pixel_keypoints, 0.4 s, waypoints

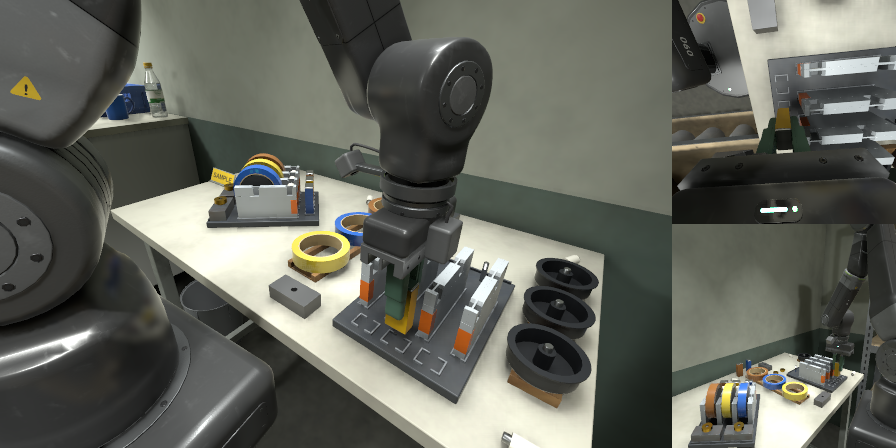R 76 89 361, -1 89 46, 64 -35 68, 17. Base. Camera 331, 1 -89 -46

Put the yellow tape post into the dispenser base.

R576474504560621520567607487
